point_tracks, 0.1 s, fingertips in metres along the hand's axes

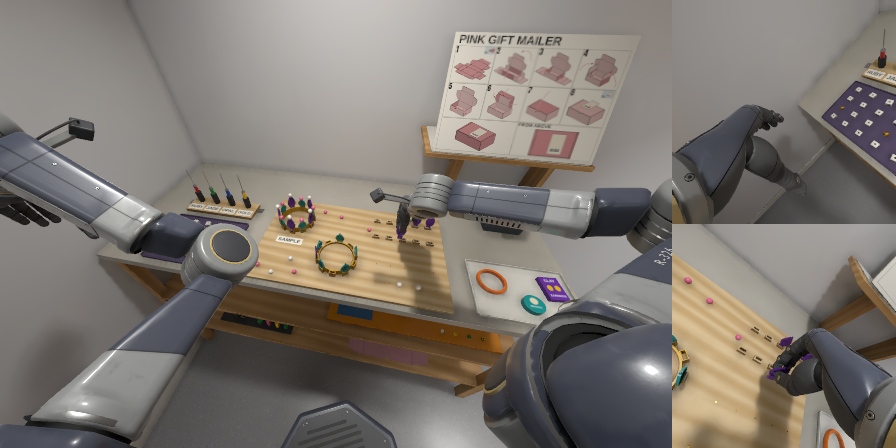R 191 8 657, 0 69 72, 21 -71 67, 0, tips 15 38 124, 24 52 125, 6 53 125, -10 40 58, -21 41 53. L -509 -1 444, 0 71 71, 89 32 -32, 96, tips 15 12 123, 21 -106 124, 4 -106 125, -13 -107 122, -28 -104 102. Base. Camera 594, 0 -70 -71
0: (411.2, 193.1, 0.570)
1: (401.0, 228.2, 0.650)
2: (401.1, 223.3, 0.664)
3 thumb: (0.015, 0.038, 0.124)
4 index: (0.024, 0.052, 0.125)
5 middle: (0.006, 0.053, 0.125)
6 ring: (-0.010, 0.040, 0.058)
7 little: (-0.021, 0.041, 0.053)
10: (13.3, 168.6, 0.359)
11: (90.9, 232.3, 0.426)
12: (59.3, 213.3, 0.462)
13 thumb: (0.015, 0.012, 0.123)
14 index: (0.021, -0.106, 0.124)
15 middle: (0.004, -0.106, 0.125)
16 ring: (-0.013, -0.107, 0.122)
17 little: (-0.028, -0.104, 0.102)
base: (0.000, 0.000, 0.000)

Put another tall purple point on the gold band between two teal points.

0: (390.0, 195.3, 0.540)
1: (382.0, 231.7, 0.621)
2: (382.6, 226.4, 0.634)
3 thumb: (0.016, 0.053, 0.119)
4 index: (0.022, 0.044, 0.122)
5 middle: (0.006, 0.047, 0.122)
6 ring: (-0.010, 0.041, 0.057)
7 little: (-0.021, 0.041, 0.052)
10: (13.3, 168.7, 0.360)
11: (90.9, 232.4, 0.426)
12: (59.4, 213.4, 0.463)
